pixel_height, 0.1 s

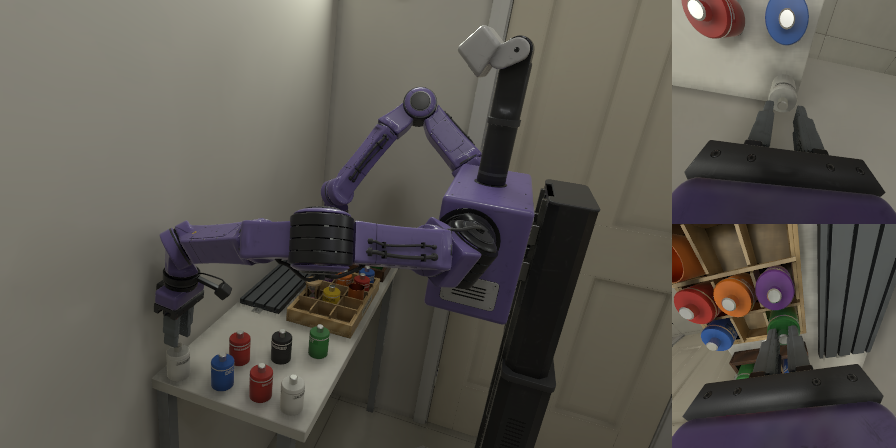R 47 589 1273, 4 99 10, -94 1 33, 15. L -276 581 808, -10 99 3, -33 0 -94, 30. Base. Camera 677, 3 36 93, 100 -9 0

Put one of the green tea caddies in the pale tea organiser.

R333257079500500501494 L177333096 B500500500
